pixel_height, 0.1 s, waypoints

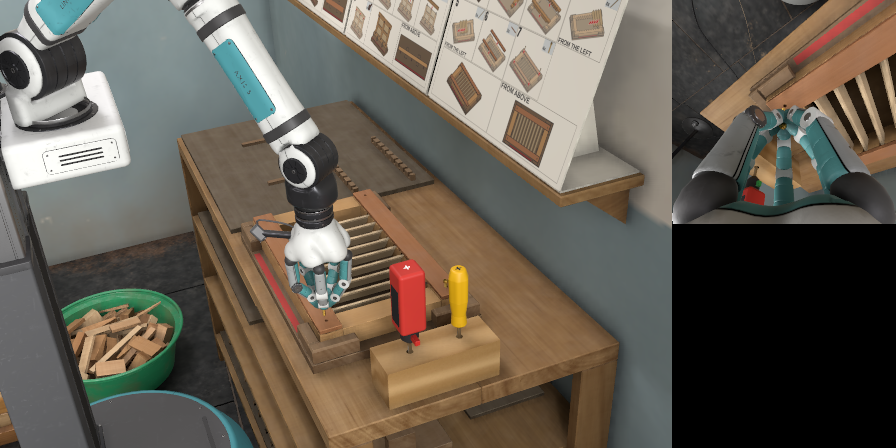R -81 775 1093, 0 100 0, 94 0 34, 0, tips 0 -8 146, 7 -2 145, 3 5 145, -4 6 146, -8 -2 145. Base. Camera 882, -4 50 86, 100 8 0

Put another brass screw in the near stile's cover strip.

R323298107500499500500t500511493i486505490m493488491r507487491l512505492 B500501500
